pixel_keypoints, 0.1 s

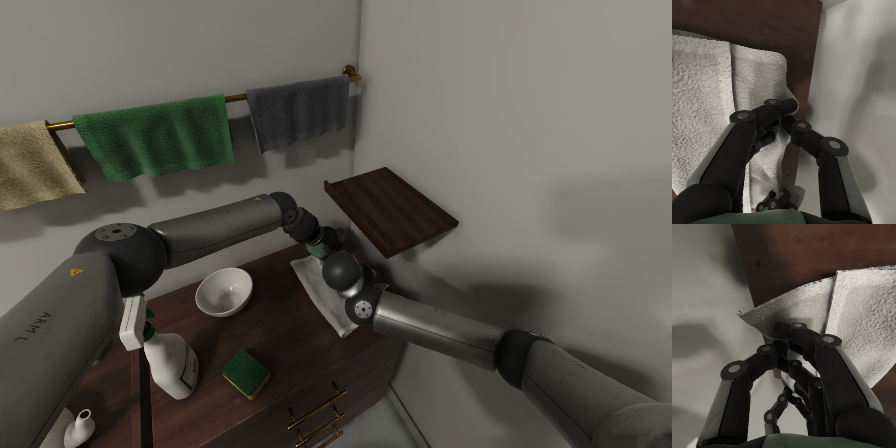R 75 167 751, 27 32 91, -77 64 1, 1, tips 0 -6 145, 23 -2 144, 0 12 148, -23 -7 143. L 4 87 842, 40 38 83, 75 -66 -5, 1, tips 0 6 144, 23 5 143, 0 -13 149, -23 -16 144. Base. Head -8 42. Camera 706, 0 -74 -67

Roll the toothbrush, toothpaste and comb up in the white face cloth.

R517579485527585489523589489t500515492i500498499m500488496r500499500 L482517488501535490498540489t500488494i500500499m500516494r500499500 B500500500
